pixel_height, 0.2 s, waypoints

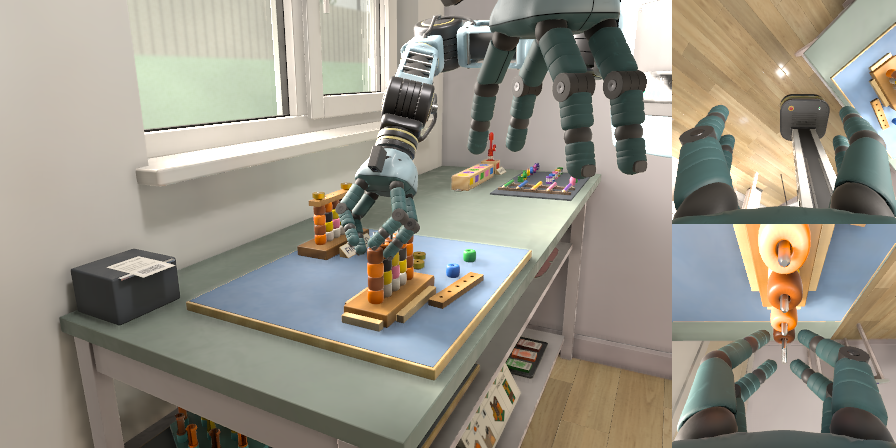R 39 210 674, -30 83 -48, 85 0 -53, 28, tips 19 -22 131, 19 22 131, -19 15 129, -19 -16 129. L 153 48 387, 0 100 0, -23 0 97, 112, tips 19 66 131, 19 -66 131, -19 -66 131, -19 66 131. Base. Camera 337, -1 26 97, 100 4 0

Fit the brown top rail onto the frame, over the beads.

R369243127500500500506t500497500i500503500m500509502r500493501 L542144289 B500500500
